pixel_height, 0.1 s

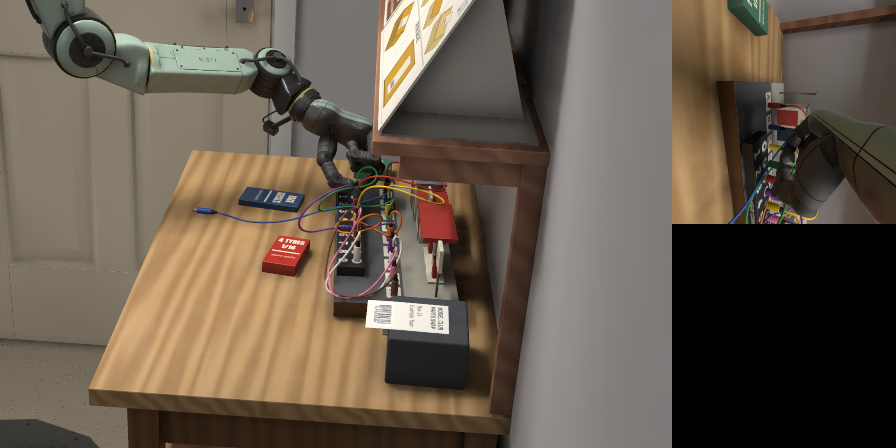R 82 788 1765, 24 64 -73, 95 0 31, 0, tips 22 40 129, 26 63 131, 8 53 81, -13 50 72. Camera 866, 2 44 90, 100 -5 0

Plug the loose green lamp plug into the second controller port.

R359190075500500500500t503522488i504480485m500501497r500501497
